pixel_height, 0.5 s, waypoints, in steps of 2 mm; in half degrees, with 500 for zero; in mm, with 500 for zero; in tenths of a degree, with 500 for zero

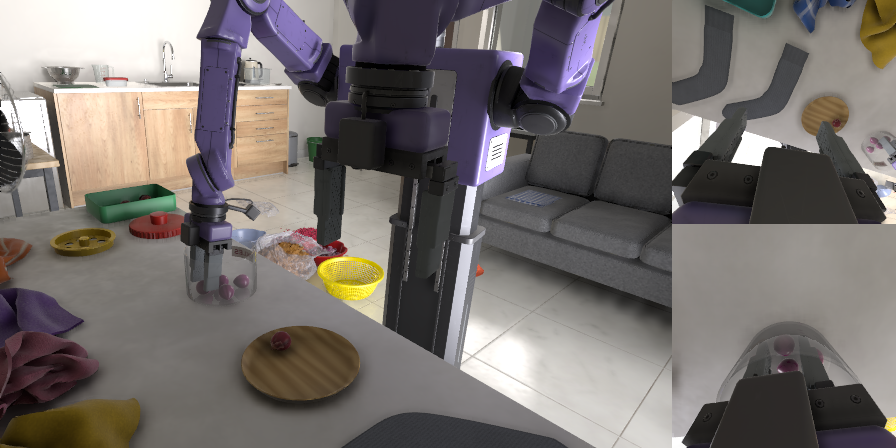R -233 417 791, -8 99 -8, -70 0 71, 39. L 44 160 386, 0 100 0, -81 0 59, 94. Base. Camera 1234, 2 35 94, 100 -5 0

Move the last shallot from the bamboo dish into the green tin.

R203261427500500500499 L375243537 B500500500
